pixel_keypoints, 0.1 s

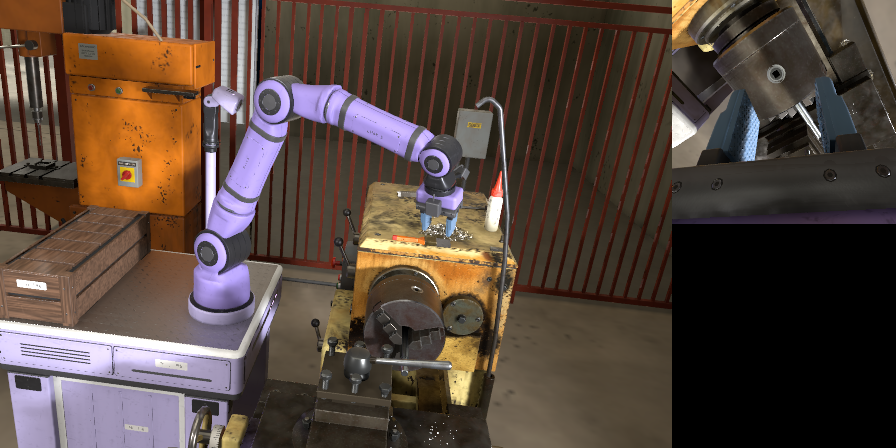R 243 3 1372, 8 80 59, 87 24 -44, 49. Camera 1810, 8 -93 -35

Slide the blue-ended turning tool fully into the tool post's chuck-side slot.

R605426537587483532615491542
